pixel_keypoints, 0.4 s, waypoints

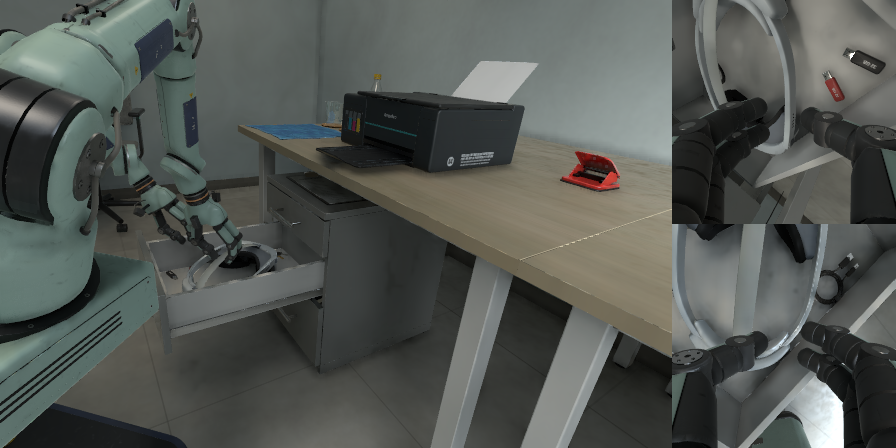R -321 83 1065, 17 82 55, 95 1 -30, 32, tips 0 -28 176, 15 27 178, -15 26 178. L -470 37 1188, 48 79 38, -84 28 47, 32, tips 0 28 177, 15 -26 178, -15 -27 178. Camera 673, 7 -92 -38

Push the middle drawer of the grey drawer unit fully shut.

R321491416337547421353539435t500500500i500500500m500500500 L316455487336506489349497485t500500500i500500500m500499500
